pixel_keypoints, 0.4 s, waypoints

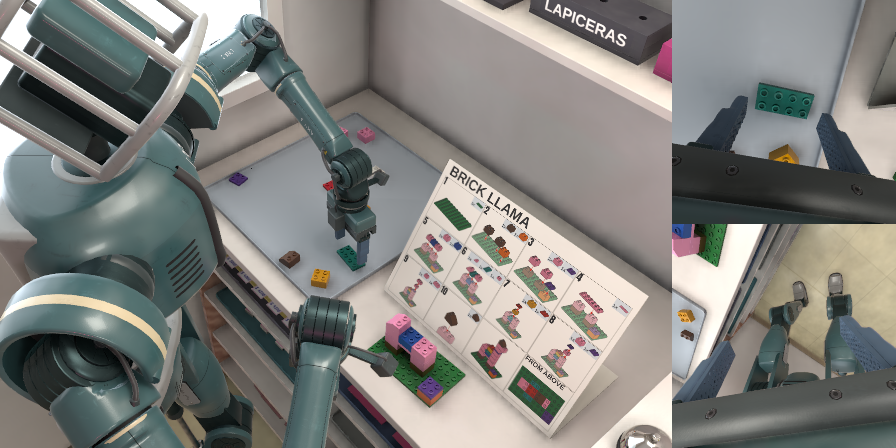R -22 223 1055, -5 49 87, -8 87 -49, 110. L 30 44 1468, 1 70 71, 52 60 -60, 73. Base. Camera 1120, -1 -71 -71

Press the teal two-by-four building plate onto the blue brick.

R487684500 L514482514526565514502524513 B500500500
